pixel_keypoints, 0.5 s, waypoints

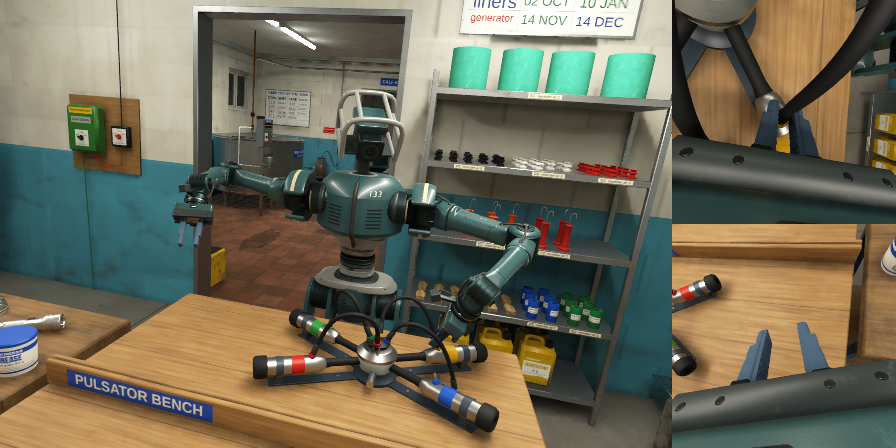R -425 52 1215, 2 86 -51, -99 -5 -12, 32. L 262 307 1116, -41 71 57, 42 -41 81, 14. Base. Camera 633, 8 -97 -24

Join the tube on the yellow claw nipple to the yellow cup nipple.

R359474501362526501344525501 L624629499599661505595678494 B500500500
